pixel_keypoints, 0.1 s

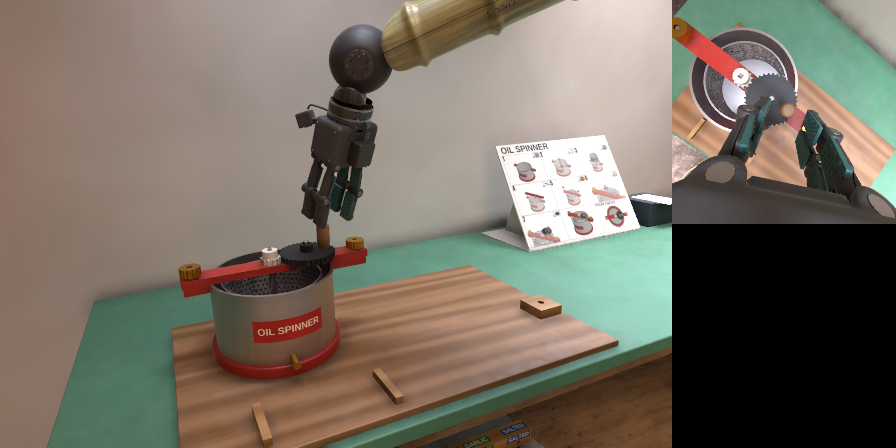R -11 -26 699, -20 84 51, 73 -22 65, 45. Camera 410, -5 -96 -28

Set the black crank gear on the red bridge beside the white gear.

R493336465459453463499441477
